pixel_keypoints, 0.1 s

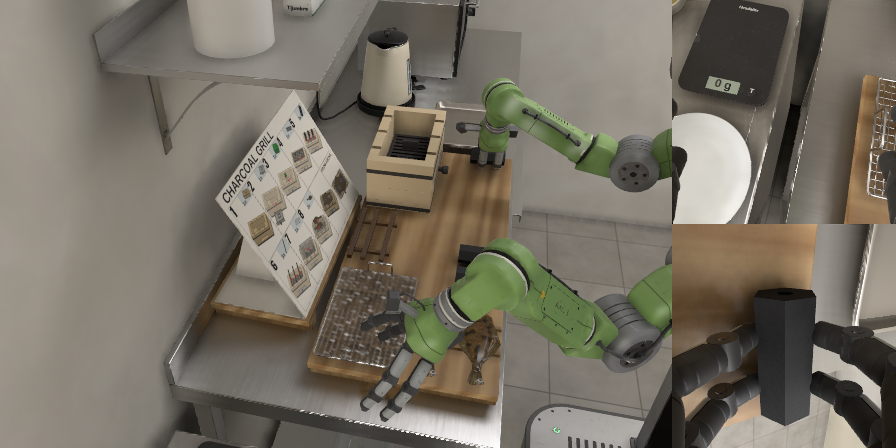R 387 -176 1637, 9 38 92, 11 -92 37, 29, tips 18 -21 147, 18 24 146, -18 23 146, -18 -22 146. L 62 216 975, -63 60 50, 3 -62 78, 126, tips 18 74 147, 18 -74 147, -18 -74 147, -18 74 147. Base. Camera 1866, -2 -78 -62

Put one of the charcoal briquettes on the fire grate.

R657348491651393493651376490t500514495i500480493m500481493r500519493 L595650500r500500500 B500500500
